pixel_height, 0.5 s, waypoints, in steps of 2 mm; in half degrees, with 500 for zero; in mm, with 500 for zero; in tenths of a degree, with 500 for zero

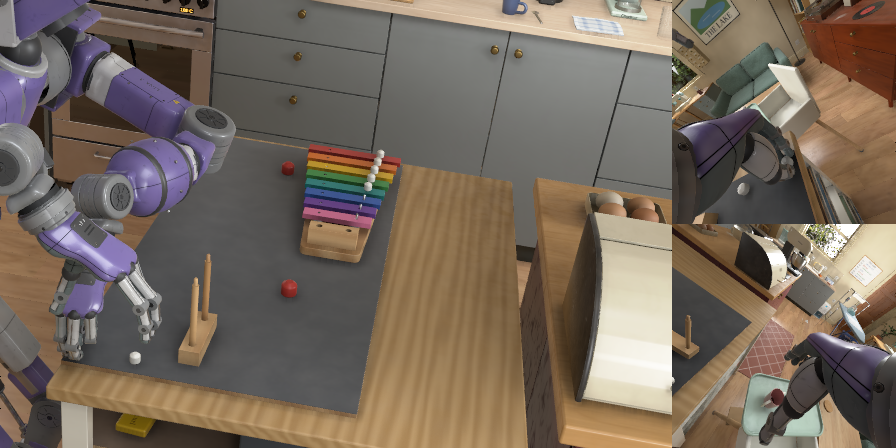R -202 670 950, 0 100 0, 99 0 -14, 96, tips 15 -12 123, 21 106 124, 4 106 125, -13 107 122. L -286 863 1140, 0 100 0, 3 0 100, 11, tips 15 -34 125, 24 -59 126, 6 -61 125, -10 -40 66. Base. Camera 1767, 6 48 88, 99 -12 0

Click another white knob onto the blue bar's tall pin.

R103313548 L078335458500500500489t501488496i499507498m500505498r500500497 B500500500
